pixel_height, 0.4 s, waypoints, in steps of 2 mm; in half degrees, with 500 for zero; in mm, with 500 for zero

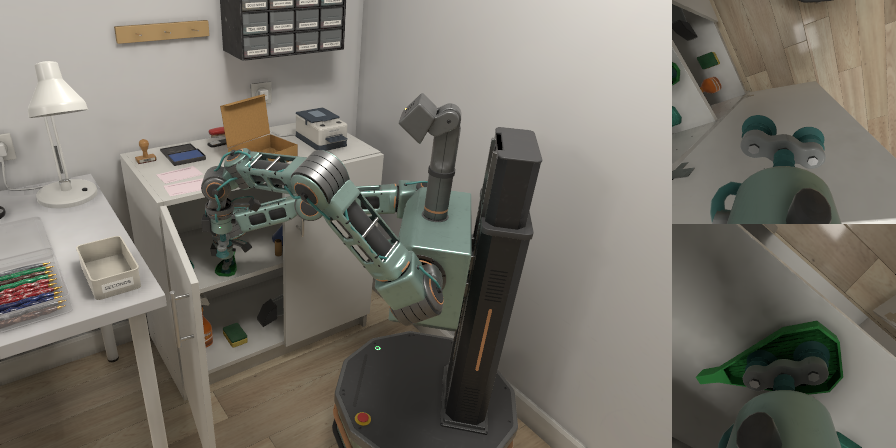R -331 1107 1589, 2 98 17, -9 17 -98, 0. L -259 787 1211, 2 100 3, 1 3 -100, 40. Camera 1561, 2 50 87, 100 -4 0

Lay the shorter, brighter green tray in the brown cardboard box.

R242251283526519504500 L223248387
